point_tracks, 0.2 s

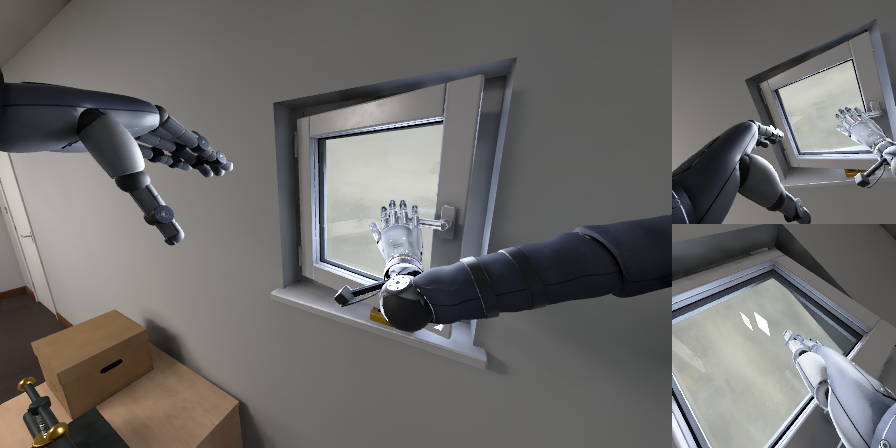R 147 57 520, 40 22 89, -13 -94 30, 28, tips 55 104 74, 28 142 99, 5 153 102, -17 145 97, -40 123 85. L -154 -35 254, 42 64 65, -5 73 -68, 96, tips 15 12 123, 21 -106 124, 4 -106 125, -13 -107 122, -28 -104 102. Camera 416, 0 -98 -22
0: (388.7, 239.4, 0.414)
1: (400.7, 258.0, 0.513)
2: (396.1, 237.6, 0.528)
3: (0.055, 0.104, 0.074)
4: (0.028, 0.142, 0.099)
5: (0.005, 0.153, 0.102)
6: (-0.017, 0.145, 0.097)
7: (-0.040, 0.123, 0.085)
10: (74.6, 80.3, 0.176)
11: (170.2, 230.5, 0.214)
12: (219.5, 163.8, 0.293)
13: (0.015, 0.012, 0.123)
14: (0.021, -0.106, 0.124)
15: (0.004, -0.106, 0.125)
16: (-0.013, -0.107, 0.122)
17: (-0.028, -0.104, 0.102)

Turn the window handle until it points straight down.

0: (393.6, 238.7, 0.433)
1: (404.2, 255.1, 0.534)
2: (400.6, 235.4, 0.546)
3: (0.056, 0.104, 0.074)
4: (0.027, 0.144, 0.096)
10: (77.1, 81.6, 0.178)
11: (171.5, 230.6, 0.215)
12: (220.2, 164.2, 0.295)
